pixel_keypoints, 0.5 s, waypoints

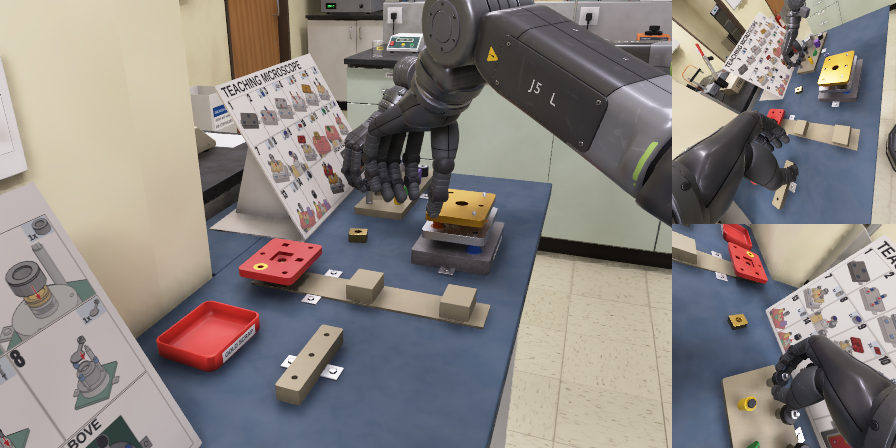R 64 -79 1148, 2 92 40, -92 17 -34, 20, tips 15 28 125, 24 63 125, 6 63 126, -10 40 66, -21 39 59. L 95 -30 663, 2 92 40, 39 36 -85, 36, tips 15 -21 124, 21 -72 125, 4 -72 125, -13 -73 121, -27 -75 109. Base. Camera 439, -2 -92 -40

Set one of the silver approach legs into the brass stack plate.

R550304436555401439545405438t501513497i499494498m500494497r500500494l501500495 L587297500595470503572448497t500500500i500500500m500500500r500500500l500500500 B500500500
